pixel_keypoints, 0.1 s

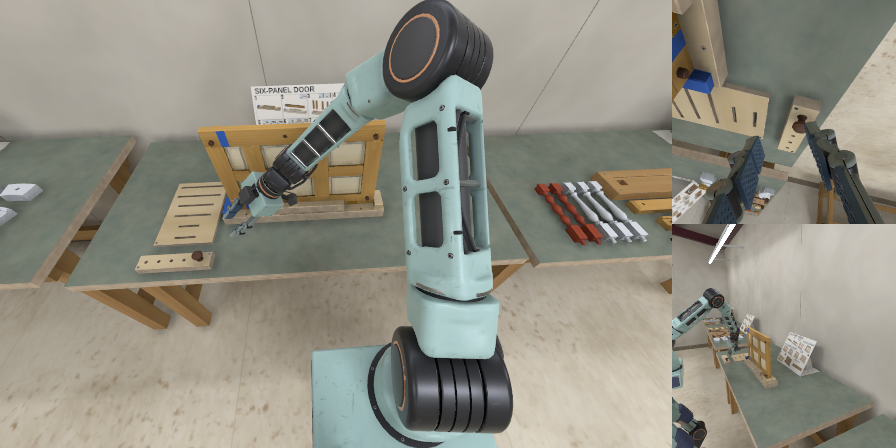R -287 -3 731, -68 46 57, 40 89 -24, 46. Base. Camera 729, 0 -61 -79

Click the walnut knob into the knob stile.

R408467508385490506396518508 B500500500
